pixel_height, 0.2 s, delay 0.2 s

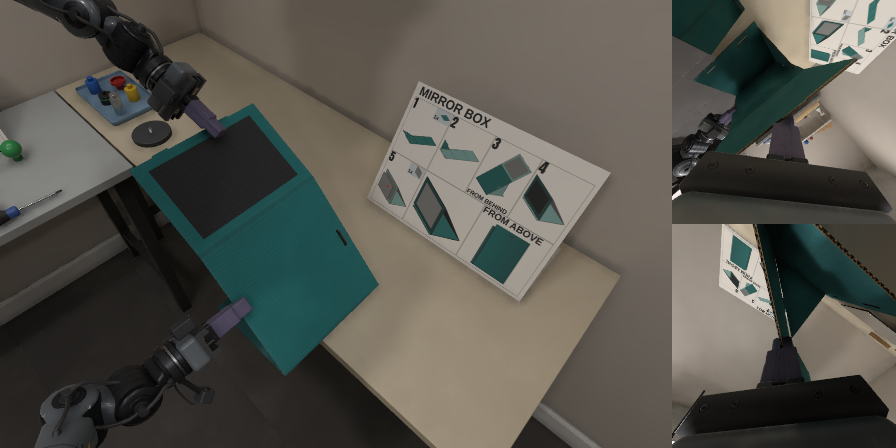R -164 663 370, 69 0 72, -52 69 50, 2. L -217 483 635, 72 51 -46, 66 -70 26, 0. Base. Camera 776, 0 76 65, 100 0 0

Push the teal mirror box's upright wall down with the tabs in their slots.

R241305114500501501498 L212162208501490502500 B500500500
